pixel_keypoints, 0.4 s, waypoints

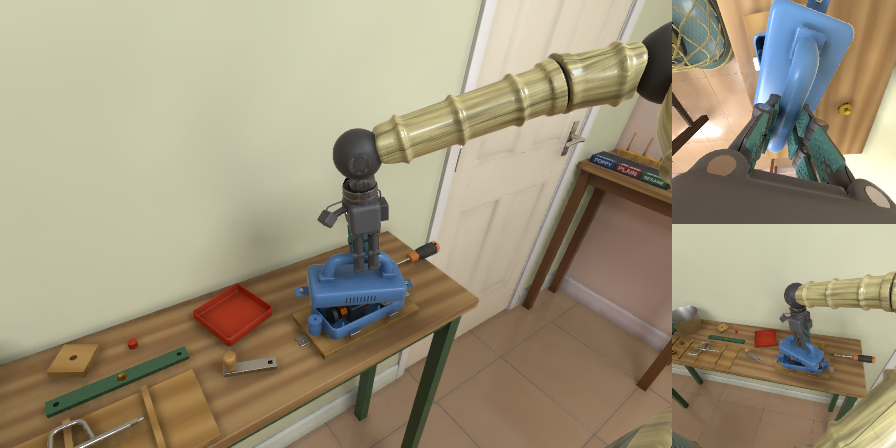R 57 70 804, 9 82 57, -18 -55 81, 21. Base. Camera 1514, 7 -84 -53

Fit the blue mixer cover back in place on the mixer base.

R531475507534550523529542499 B500500500
